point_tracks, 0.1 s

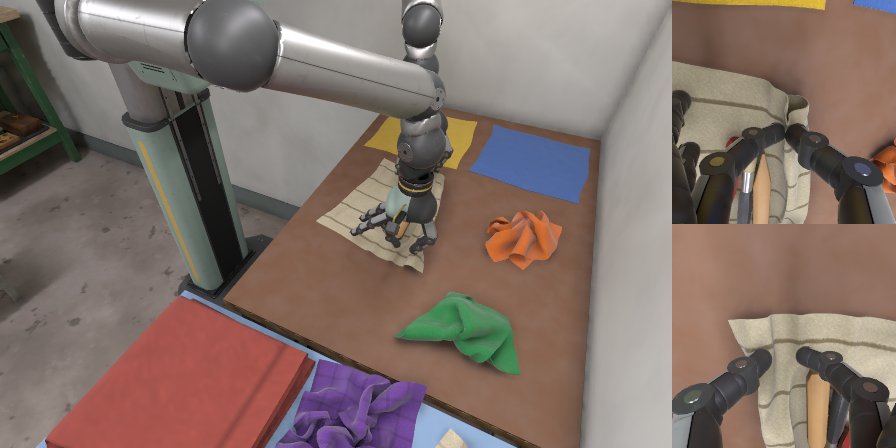R 140 40 800, 1 72 70, -89 -30 33, 18, tips 0 -19 145, 23 102 129, 0 17 146, -23 102 129. L 228 -139 949, 25 76 60, 86 11 -50, 0, tips 0 10 145, 23 -78 145, 0 -6 147, -23 -78 145. Base. Camera 1429, -2 -71 -70
0: (411.7, 197.6, 0.717)
1: (413.6, 246.2, 0.794)
2: (395.4, 240.0, 0.806)
3: (0.000, -0.019, 0.145)
4: (0.023, 0.102, 0.129)
5: (0.000, 0.017, 0.146)
6: (-0.023, 0.102, 0.129)
10: (425.1, 118.6, 0.878)
11: (434.9, 165.0, 0.944)
12: (426.7, 164.7, 0.954)
13: (0.000, 0.010, 0.145)
14: (0.023, -0.078, 0.145)
15: (0.000, -0.006, 0.147)
16: (-0.023, -0.078, 0.145)
base: (0.000, 0.000, 0.000)

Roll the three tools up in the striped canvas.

0: (411.8, 197.6, 0.716)
1: (413.7, 246.3, 0.794)
2: (395.4, 240.1, 0.806)
4: (0.023, 0.103, 0.129)
6: (-0.023, 0.103, 0.129)
10: (424.0, 119.6, 0.882)
11: (432.0, 165.8, 0.951)
12: (423.9, 165.2, 0.961)
13: (0.000, -0.008, 0.136)
15: (0.000, 0.019, 0.133)
